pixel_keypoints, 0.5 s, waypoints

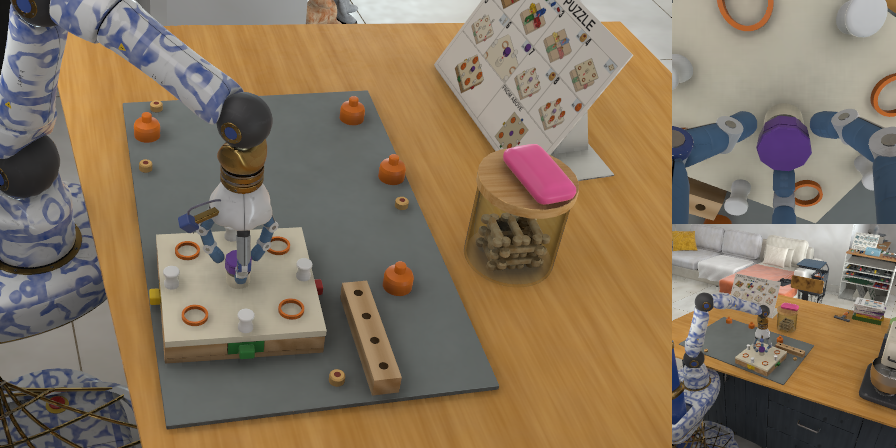R -144 54 1564, -9 76 65, -18 -65 74, 46, tips 0 -31 146, 26 15 146, -27 15 147. Base. Camera 1152, 9 -76 -64

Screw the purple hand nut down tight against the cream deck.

R405460501406574503400535498t500504500i496498500m504498500
